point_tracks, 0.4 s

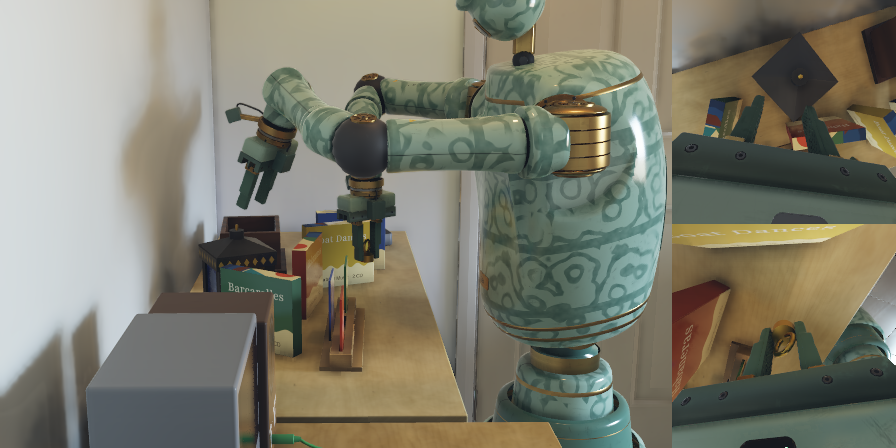R 62 59 1820, 1 98 22, 85 -13 51, 27. L -152 -46 1651, -34 86 39, 49 -19 85, 48. Base. Camera 1310, 0 -98 -22
0: (365.4, 193.4, 1.794)
1: (356.1, 253.9, 1.808)
2: (375.4, 250.5, 1.832)
10: (272.1, 138.8, 1.605)
11: (262.1, 194.8, 1.680)
12: (240.9, 200.9, 1.623)
base: (0.000, 0.000, 0.000)

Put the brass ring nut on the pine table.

0: (365.8, 225.2, 1.809)
1: (357.3, 284.8, 1.824)
2: (375.1, 281.4, 1.846)
10: (263.5, 140.1, 1.636)
11: (254.0, 194.7, 1.712)
12: (232.4, 200.6, 1.655)
